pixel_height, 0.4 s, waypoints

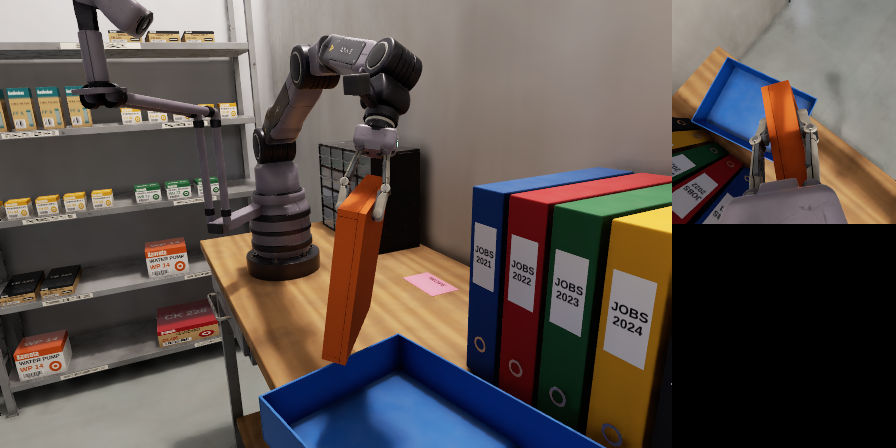R 25 131 547, -27 83 -49, -95 -15 27, 33. Camera 455, -1 27 96, 100 5 0

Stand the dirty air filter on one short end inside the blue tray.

R398245285487474485467
